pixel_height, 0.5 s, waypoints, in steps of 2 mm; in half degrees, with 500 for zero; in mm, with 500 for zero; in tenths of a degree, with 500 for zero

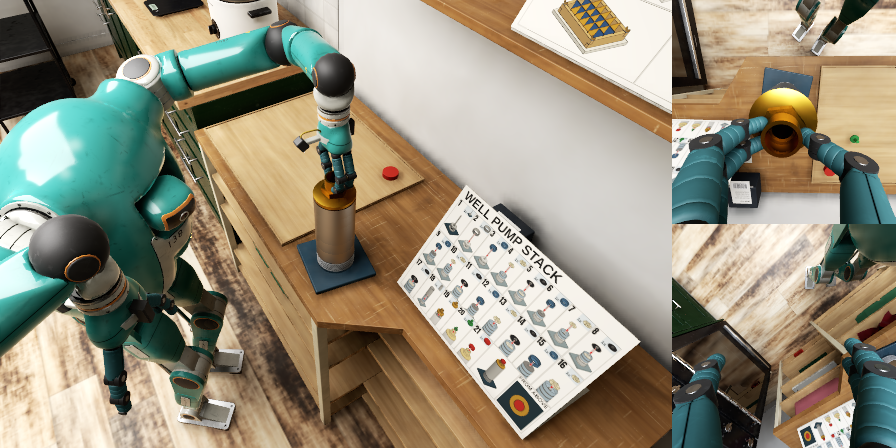R -276 595 282, 0 100 -1, 10 1 99, 126, tips 0 -75 146, 12 74 147, -12 74 147. L -8 639 688, -1 100 -3, -47 2 88, 32, tips 0 24 145, 12 -25 146, -12 -25 146. Base. Camera 1730, 0 75 66, 100 1 0

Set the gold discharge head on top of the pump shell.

R143350568 L333178545500500500507t500504500i500496500m500496500 B500500500
